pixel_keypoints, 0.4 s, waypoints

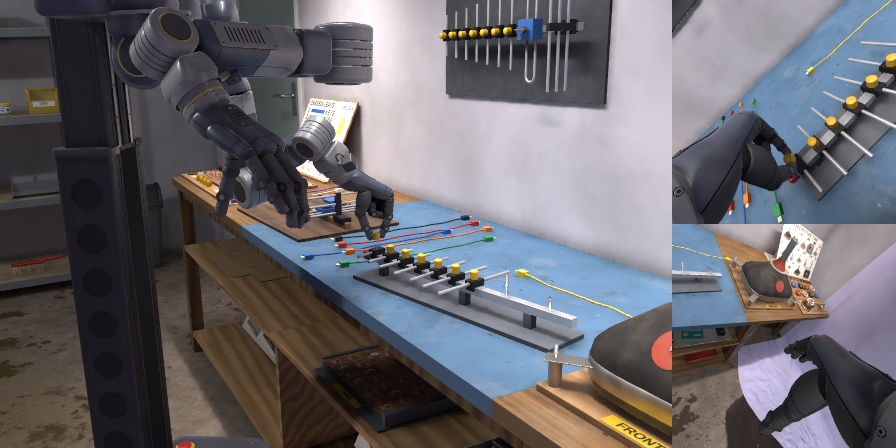R -95 -16 844, 3 97 25, 91 8 -41, 96, tips 15 -12 123, 21 106 124, 4 106 125, -13 107 122, -28 104 102. L 84 17 1373, 8 96 26, -92 17 -34, 3, tips 16 -32 124, 16 -56 126, 7 -45 63, -10 -43 56, -22 -42 51. Base. Camera 452, -4 -97 -24

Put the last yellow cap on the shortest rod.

R418337500 L536424501536511502544509500t501488497i501511496m500500500r500500500l500500500 B500500500
